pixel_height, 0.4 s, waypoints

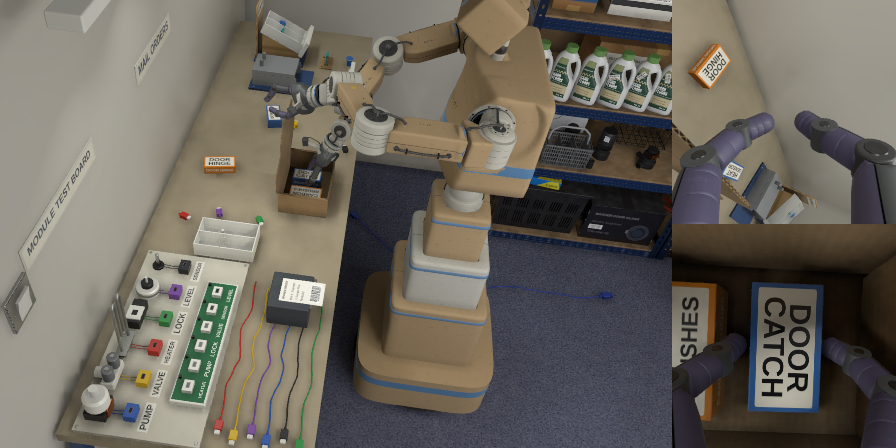R 23 1399 1632, -42 91 5, 10 -1 100, 57, tips 0 -37 146, 0 37 147. L -96 1097 1586, -78 49 38, -44 -87 21, 15, tips 0 16 146, 0 -15 147. Base. Camera 1428, 6 70 71, 100 -8 0

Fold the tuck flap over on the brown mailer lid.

R307175028500500500499t500499500i500500500 L271103332500500500501t500501500i500500500
